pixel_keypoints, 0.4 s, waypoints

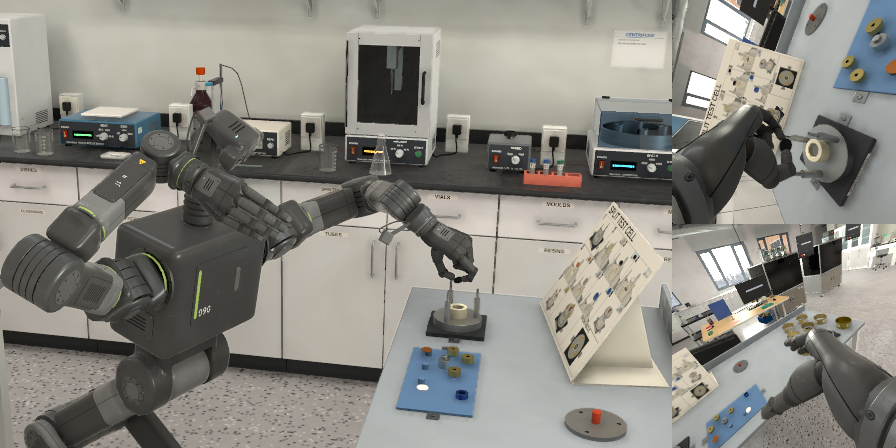R -107 -15 1569, 78 50 38, 35 16 -93, 96, tips 15 -12 123, 21 106 124, 4 106 125, -13 107 122, -28 104 102. L 273 125 2026, 32 82 48, -76 -8 64, 9, tips 18 -30 107, 18 -63 108, 6 -44 65, -10 -42 57, -22 -41 52. Base. Camera 819, 1 -96 -29

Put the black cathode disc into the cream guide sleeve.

R378431500 L608528503619593501626595504t501497498i501504498m500500500r500500500l500500500
